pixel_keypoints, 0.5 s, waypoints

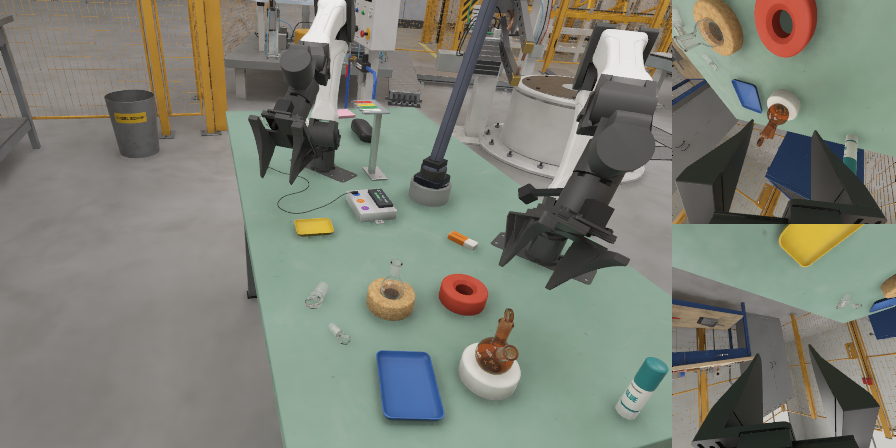R -115 -96 850, -33 89 -33, 93 23 -30, 61. L 280 68 627, -44 90 8, 90 44 4, 75. Camera 500, 6 -85 -53

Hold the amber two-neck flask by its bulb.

R508372417484451396507457417 L749462395716585475682571385
